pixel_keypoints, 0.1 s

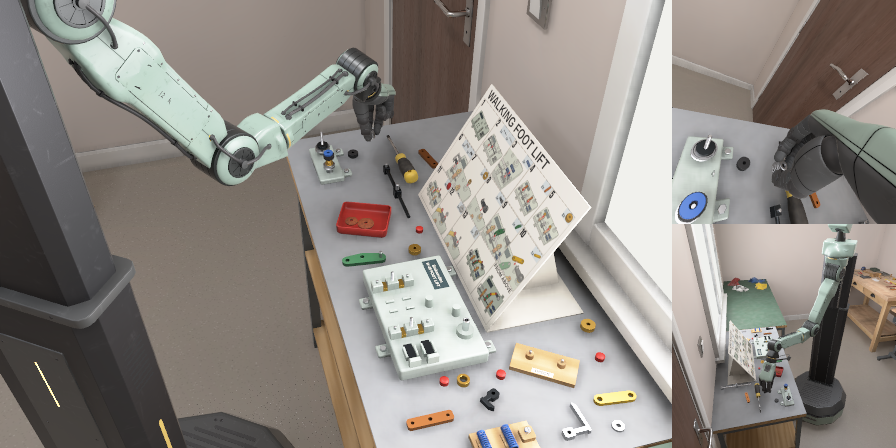R 82 -222 1606, 6 74 66, 36 -64 68, 11, tips 20 42 148, 30 72 149, 8 71 150, -13 49 72. Base. Camera 965, -5 -76 -65

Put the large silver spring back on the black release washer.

R521282496521353498524346494t501503499i500499500m500497499r500501499 B500500500
